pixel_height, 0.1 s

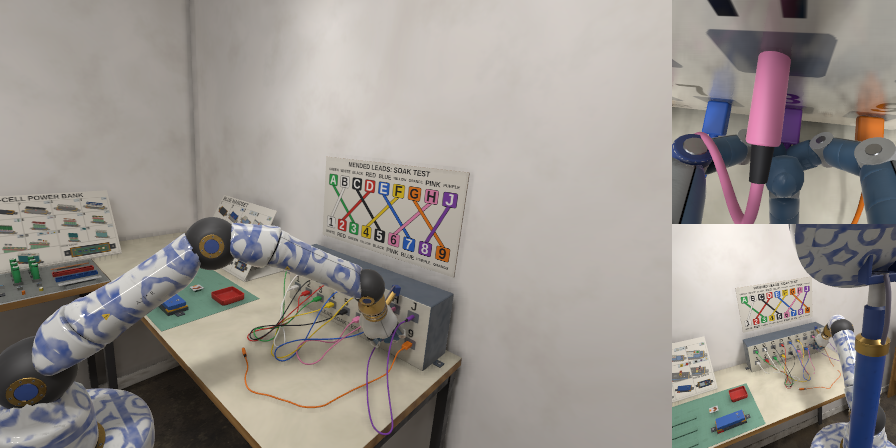R 155 507 817, 28 81 51, 41 38 -83, 8, tips 0 -7 132, 5 7 131, 18 -10 95. Base. Camera 561, 1 24 97, 100 -6 0

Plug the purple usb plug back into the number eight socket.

R386338055501501499492t500502498i496494498m500500500 B500500500
